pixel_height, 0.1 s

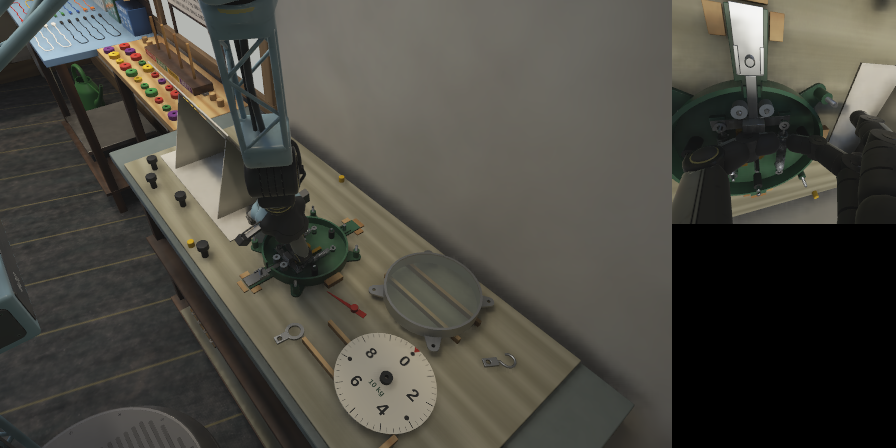R -99 687 665, 0 94 34, -62 -27 73, 7, tips 0 -17 158, 30 95 176, 0 13 160, -30 107 171. Camera 722, 1 69 72, 100 -1 0

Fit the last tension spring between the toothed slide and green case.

R286241033500500500493t500507497i500500500m500490495r500501499
